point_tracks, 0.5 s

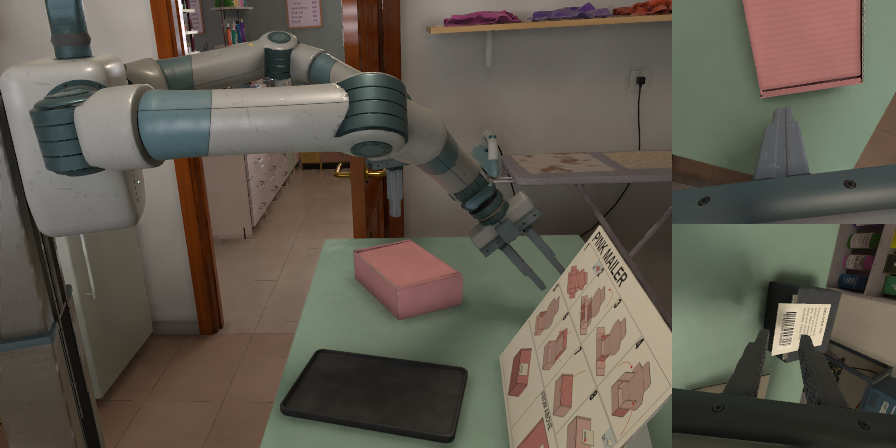R 414 100 1134, 68 71 19, 73 -62 -29, 36. L 147 -31 1448, 5 94 33, -93 17 -32, 0. Base. Camera 610, -6 -94 -33
0: (509.8, 230.9, 1.111)
1: (536.5, 283.1, 1.142)
2: (560.6, 265.9, 1.126)
10: (393.4, 163.0, 1.408)
11: (390.7, 211.0, 1.445)
12: (398.0, 209.7, 1.451)
base: (0.000, 0.000, 0.000)

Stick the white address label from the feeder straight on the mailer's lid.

0: (520.0, 241.6, 1.116)
1: (546.3, 293.3, 1.147)
2: (570.4, 276.2, 1.131)
10: (393.3, 163.1, 1.409)
11: (390.7, 211.0, 1.445)
12: (397.9, 209.8, 1.451)
